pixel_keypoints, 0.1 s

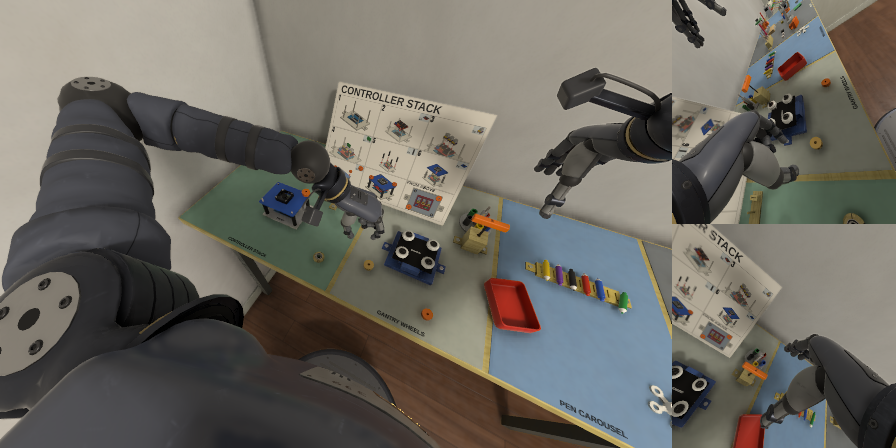R 356 -63 379, 0 60 80, 45 -71 53, 96, tips 15 -12 123, 21 106 124, 4 106 125, -13 107 122, -28 104 102. L 63 26 534, 4 60 80, -99 -6 10, 23, tips 16 -20 125, 15 -74 125, 6 -43 74, -10 -41 66, -21 -39 59. Head 27 53. Camera 1359, 0 -60 -80

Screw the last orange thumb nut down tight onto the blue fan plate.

R779340499709478499706414499 L550490452534537460549539462t500500500i500500500m500500500l499500500
